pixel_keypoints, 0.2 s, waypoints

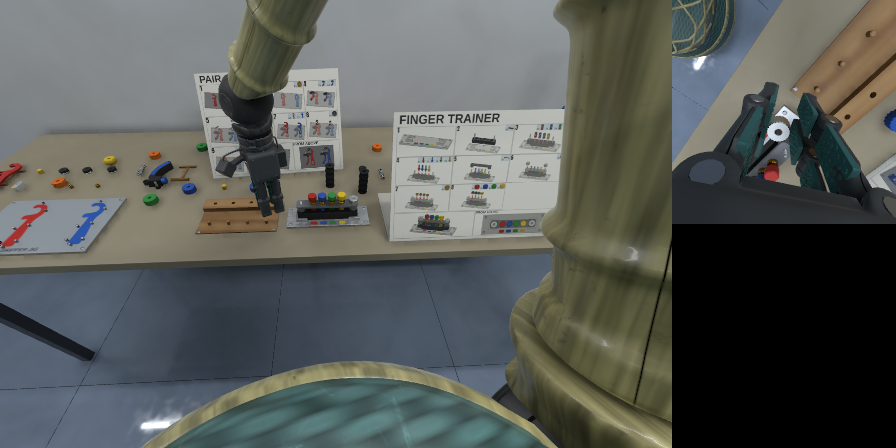R -151 -49 604, -1 70 72, -44 -65 62, 24. Base. Head -17 46. Camera 511, 0 -70 -72

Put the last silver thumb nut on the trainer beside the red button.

R436389523449464528441452514 B500500500
